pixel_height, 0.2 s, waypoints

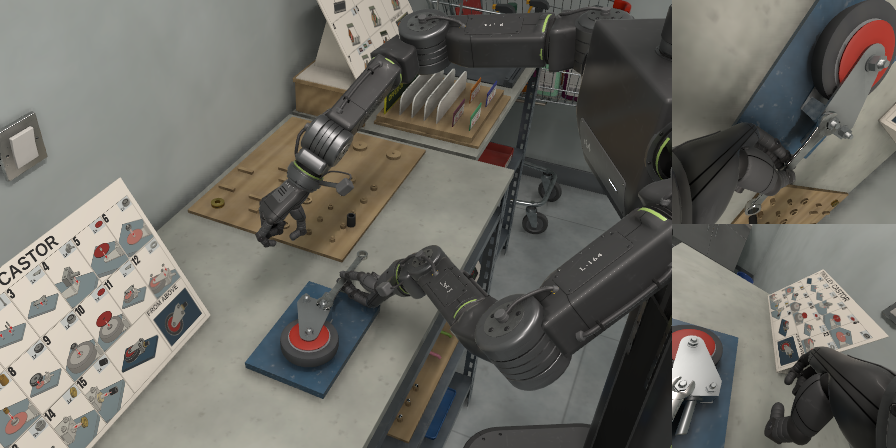R -95 797 983, 0 100 0, -88 0 -48, 15, tips 14 20 91, 14 59 91, 5 36 62, -9 34 56, -18 33 50. L 16 875 980, -79 0 61, 0 -100 0, 0, tips 12 -36 103, 20 -47 105, 5 -47 104, -8 -34 48, -18 -34 44. Base. Camera 938, 0 61 79, 100 0 0

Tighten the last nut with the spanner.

R282242141500500500501t499500500i500500500m500500500r500500500l500500500 L349279063500517500501t502486494i499508497m499507497r500499499l500500500 B500500500
